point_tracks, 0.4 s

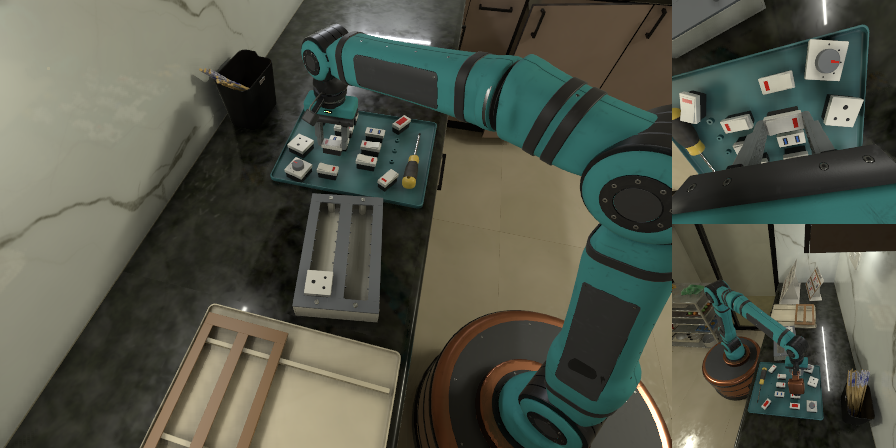R -8 -199 885, 3 57 82, -96 -20 17, 49. Base. Camera 692, -3 -57 -82
0: (329.7, 98.4, 0.786)
1: (345.4, 143.0, 0.879)
2: (318.0, 138.2, 0.891)
base: (0.000, 0.000, 0.000)

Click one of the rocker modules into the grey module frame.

0: (325.2, 109.1, 0.697)
1: (341.3, 156.4, 0.792)
2: (314.8, 152.9, 0.800)
